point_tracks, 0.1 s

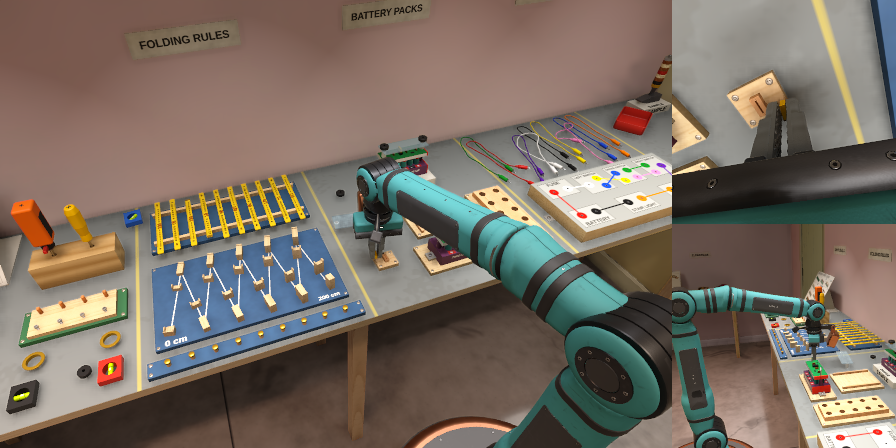R 100 71 1079, 2 74 67, -99 9 -7, 8. Camera 809, -2 -74 -67
0: (377.0, 215.1, 0.999)
1: (380.3, 250.9, 1.080)
2: (369.4, 251.9, 1.078)

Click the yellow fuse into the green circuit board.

0: (376.8, 215.1, 0.998)
1: (378.7, 251.0, 1.079)
2: (370.8, 251.8, 1.078)
